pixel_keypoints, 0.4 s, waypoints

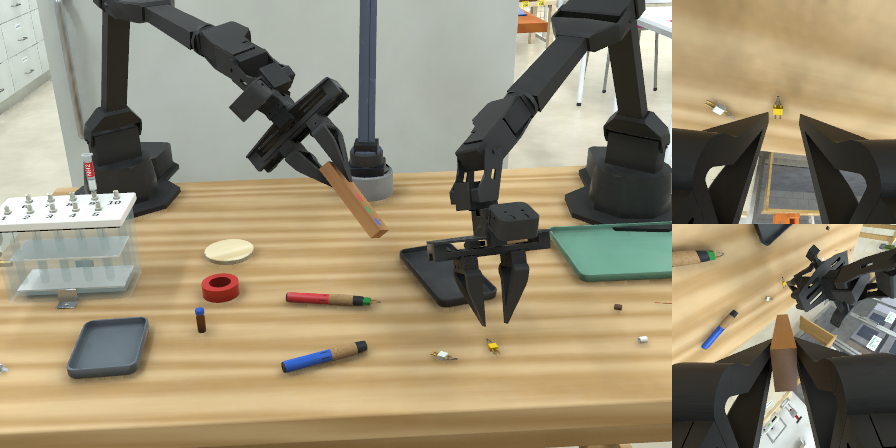R 4 -57 926, 59 77 -24, 71 -64 -29, 15. L 200 115 921, 11 99 2, 98 -11 15, 28. Camera 530, -3 -91 -41

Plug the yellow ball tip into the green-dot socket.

R448328500496441498509422502 L642527498671664498635672497
